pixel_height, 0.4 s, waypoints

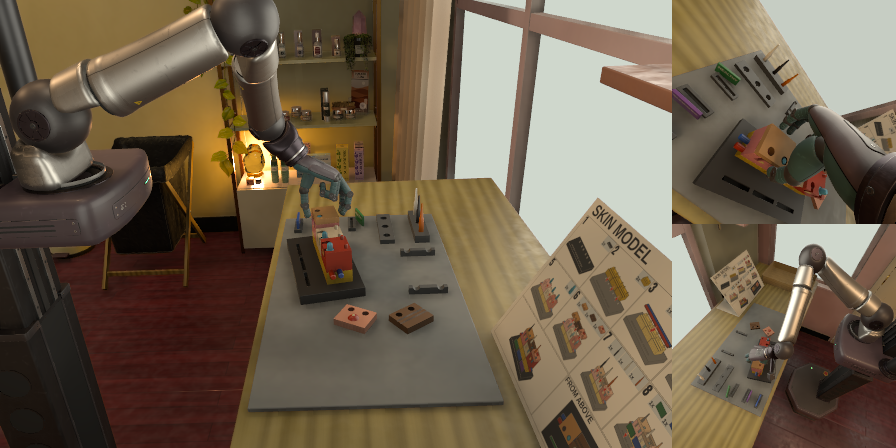R -44 491 1096, 2 99 -17, 98 1 21, 64, tips 15 7 124, 24 86 126, 6 85 126, -10 42 57, -22 40 52. Base. Camera 615, -2 43 90, 100 4 0

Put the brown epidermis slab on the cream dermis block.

R334207146502519501499t500500500i500500500m500500500r500499508l500500506 B500500500
